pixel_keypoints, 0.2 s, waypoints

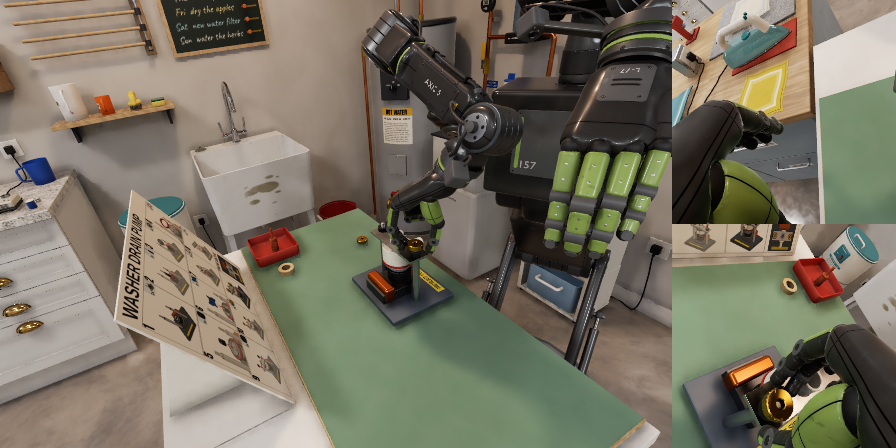R 139 34 605, 14 87 47, -86 -14 50, 33, tips 15 22 125, 24 70 126, 6 69 125, -10 41 59, -22 39 54. L 244 -13 355, 12 86 49, 64 -45 62, 96, tips 15 12 123, 21 -106 124, 4 -106 125, -13 -107 122, -28 -104 102. Base. Camera 496, -12 -86 -49

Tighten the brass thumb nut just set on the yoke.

R577432498590519535567533466t500502500i501500500m500501500r500499505l500499504 L764294502745447501721518501 B501500500
